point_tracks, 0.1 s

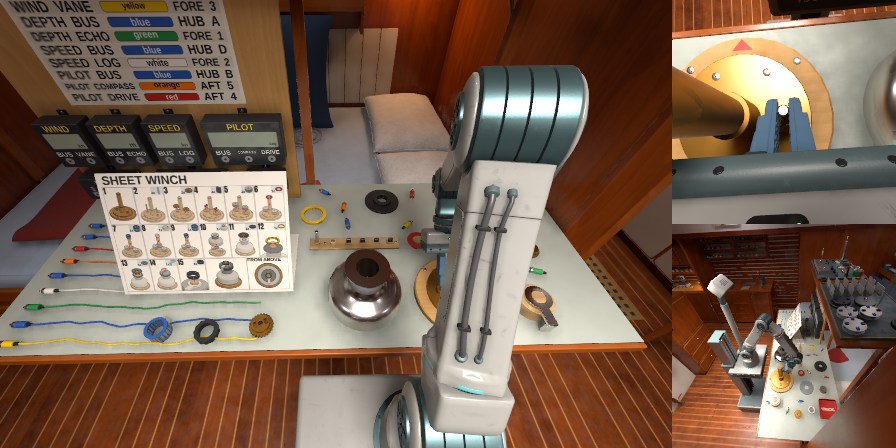R 255 131 663, 1 98 20, -100 2 -1, 9. Base. Head -1 47. Camera 647, 0 -68 -73
0: (447.6, 229.1, 0.638)
1: (450.3, 279.2, 0.663)
2: (438.0, 279.4, 0.663)
base: (0.000, 0.000, 0.000)
head: (-0.014, 0.823)

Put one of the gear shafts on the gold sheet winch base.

0: (447.1, 230.0, 0.641)
1: (448.0, 279.9, 0.665)
2: (439.5, 280.0, 0.665)
